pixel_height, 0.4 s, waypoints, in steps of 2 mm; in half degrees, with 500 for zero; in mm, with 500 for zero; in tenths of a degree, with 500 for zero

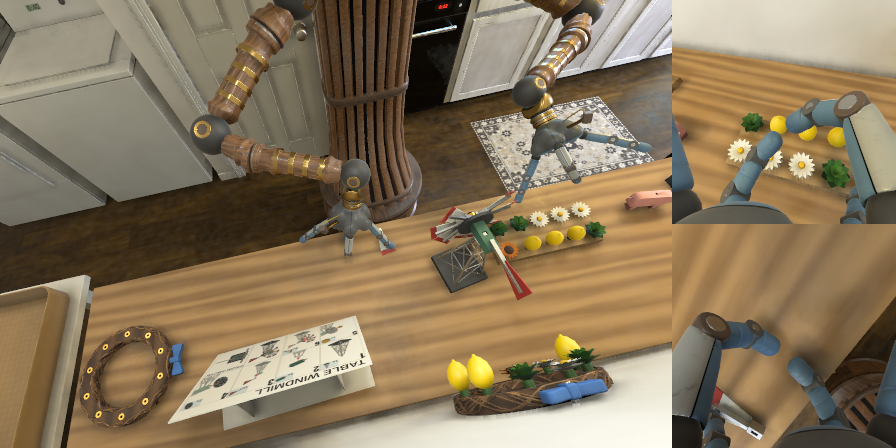R -46 938 406, -14 93 -34, 1 34 94, 20, tips 0 -20 163, 146 0 157, 0 20 163, -144 0 159. L 593 745 489, 39 38 -83, -52 -65 -55, 13, tips 0 16 163, 146 0 158, 0 -16 163, -146 0 158. Base. Camera 1754, -8 88 46, 100 9 0

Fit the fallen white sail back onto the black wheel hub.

R342242426500500502501t500500500i500500500m500500500r495501495 L577181505500500500501t500499500i500500500r500500500 B500500500
